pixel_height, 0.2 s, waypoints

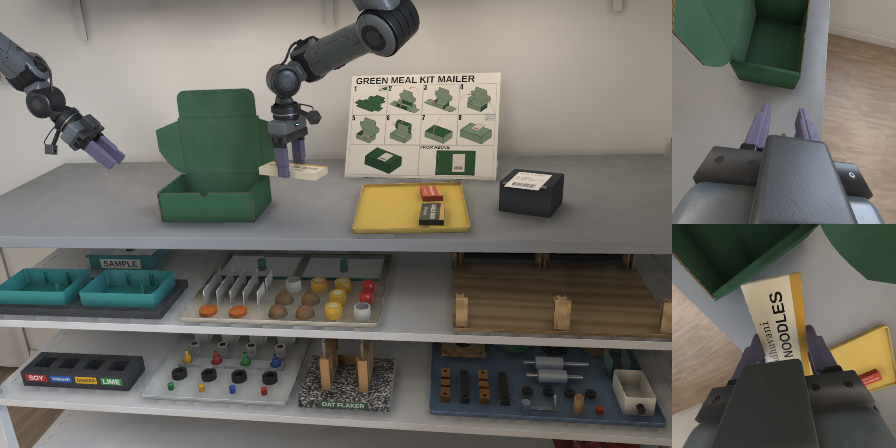R -133 417 1445, 0 100 0, 50 0 87, 58. L -572 380 1492, 70 71 -12, -17 0 -99, 37. Base. Camera 534, -2 36 93, 100 6 0

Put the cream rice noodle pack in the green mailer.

R258168114500467500495 L113159153 B500500500
